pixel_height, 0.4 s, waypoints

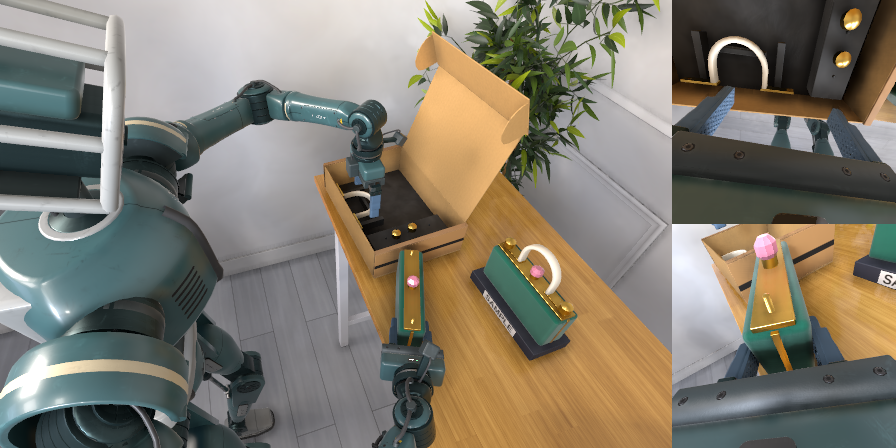R 133 723 383, 12 30 95, 99 0 -13, 52. L 58 640 685, 2 100 -1, 25 -1 -97, 110. Base. Camera 777, -2 73 68, 100 2 0

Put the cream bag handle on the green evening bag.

R408326050499499501490 L353181115500489500500 B500500500
